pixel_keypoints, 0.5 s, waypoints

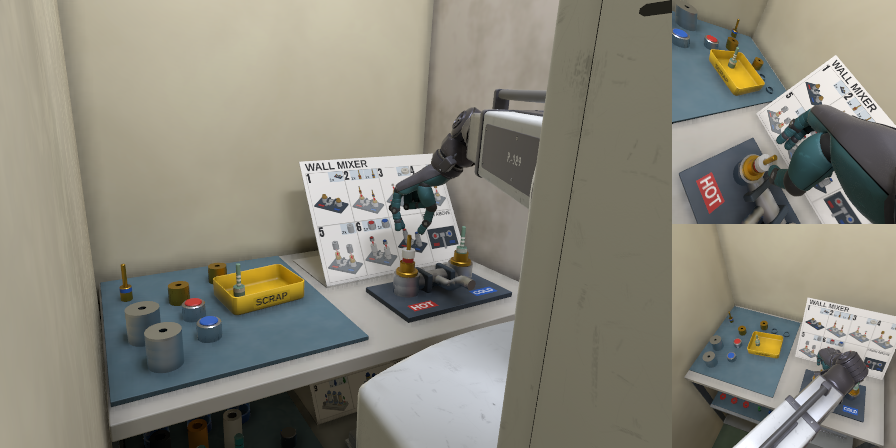R 155 4 967, -2 96 28, -82 -18 54, 33, tips 15 24 122, 24 71 123, 6 72 123, -9 30 73, -18 31 64. Base. Camera 433, 2 -96 -28

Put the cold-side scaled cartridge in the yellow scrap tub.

R608398535613484536593478531t500501500i500499500m500499499r500501504l500501505 B500500500
